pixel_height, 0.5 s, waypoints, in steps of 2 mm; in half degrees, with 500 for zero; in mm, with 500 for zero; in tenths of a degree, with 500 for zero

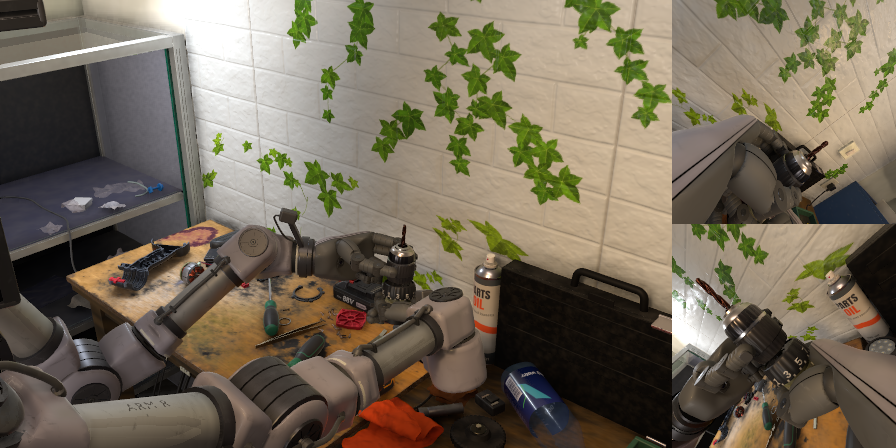R 35 609 982, -84 15 52, 54 15 83, 1, tips 29 60 105, 26 108 122, 5 44 111, -11 54 122, -40 102 103. L 81 530 970, 76 7 -64, -64 -4 -77, 36, tips 16 -21 124, 23 -72 125, 5 -72 125, -12 -43 56, -28 -40 51. Base. Camera 1462, -1 43 90, 100 3 0

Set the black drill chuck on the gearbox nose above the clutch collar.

R369304427500500499499t499513488i500499501m500496498r500500500l500499501 L398264466484514498486t505460484i498521494m500520491r500500500l500501500 B500501500
